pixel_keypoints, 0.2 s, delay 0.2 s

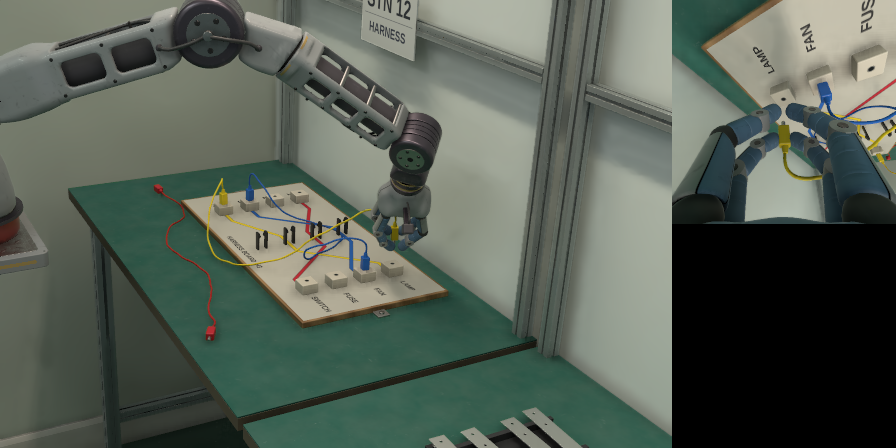R 111 23 1794, -8 62 78, -100 -2 -9, 4, tips 18 -10 146, 18 10 146, -18 12 147, -18 -12 147. Base. Camera 817, 4 -92 -39

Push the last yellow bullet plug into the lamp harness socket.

R568467505566531504550530503t500499500i500501500m500479490r500521490
